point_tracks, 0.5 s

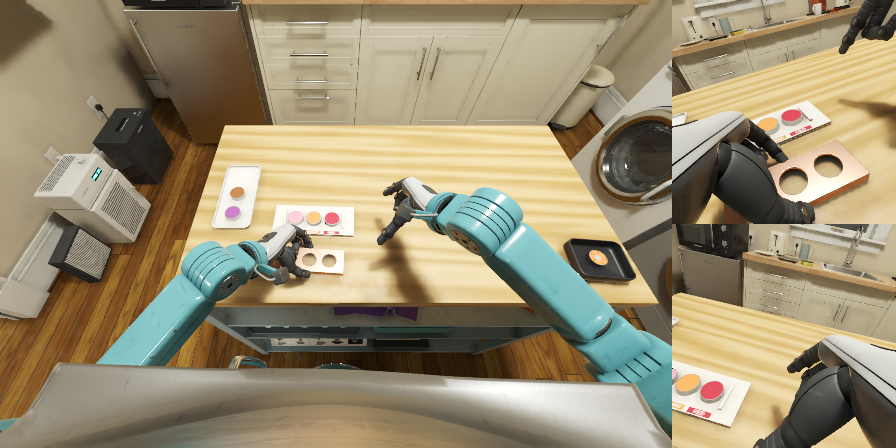R 99 -19 555, -49 39 78, 18 -83 53, 72, tips 16 -12 123, 15 106 124, 6 44 74. L -61 73 592, 50 49 72, -7 84 -53, 33, tips 15 -13 124, 15 -77 125, 6 -44 65. Camera 556, 0 -53 -85
0: (428.9, 183.5, 0.461)
1: (382.0, 232.7, 0.531)
2: (385.9, 195.6, 0.579)
3: (0.016, -0.012, 0.123)
4: (0.015, 0.106, 0.124)
5: (0.006, 0.044, 0.074)
10: (269.3, 230.7, 0.506)
11: (304.9, 268.3, 0.578)
12: (307.9, 246.1, 0.606)
13: (0.015, -0.013, 0.124)
14: (0.015, -0.077, 0.125)
15: (0.006, -0.044, 0.065)

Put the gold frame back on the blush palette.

4: (0.015, 0.106, 0.123)
10: (267.7, 224.8, 0.495)
11: (304.7, 260.7, 0.570)
12: (307.0, 244.6, 0.590)
13: (0.016, -0.030, 0.122)
14: (0.016, -0.061, 0.122)
15: (0.006, -0.045, 0.063)
